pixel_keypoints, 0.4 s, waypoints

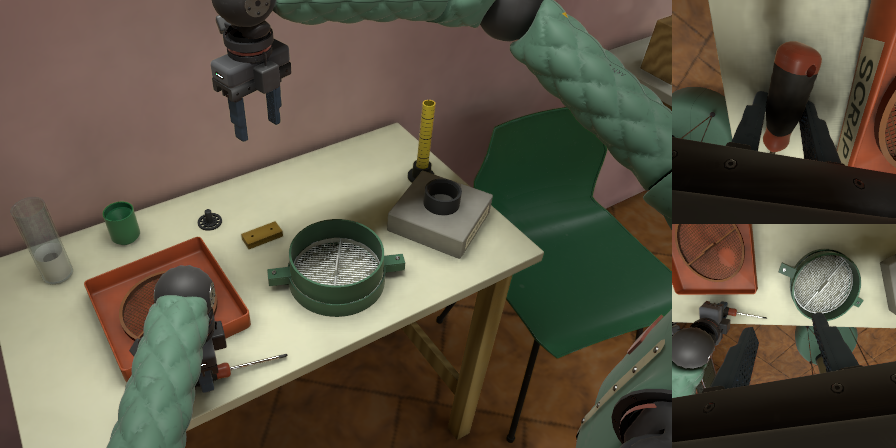R -122 -156 984, 1 73 68, 71 -48 51, 55. L -223 257 1078, 0 73 68, -31 -65 70, 33. Camera 940, -1 -73 -68

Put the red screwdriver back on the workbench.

R414244500 L358660501365697510373753492
